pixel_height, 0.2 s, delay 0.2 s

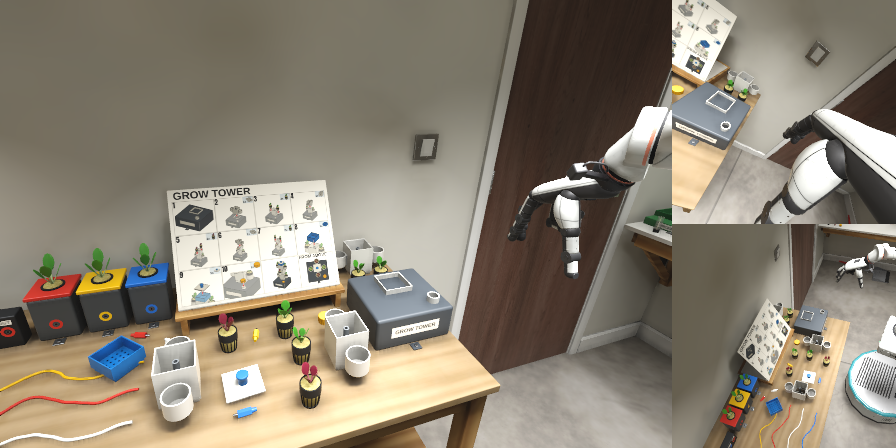R 446 335 673, 0 100 0, -17 0 98, 136, tips 21 -16 175, 33 148 177, 9 149 178, -14 57 94, -30 55 85. Base. Camera 616, 1 39 92, 100 -3 0

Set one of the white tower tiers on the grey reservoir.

R540249280500500500500t500500500i500501500m500500500r500500500l500501500 B560553500
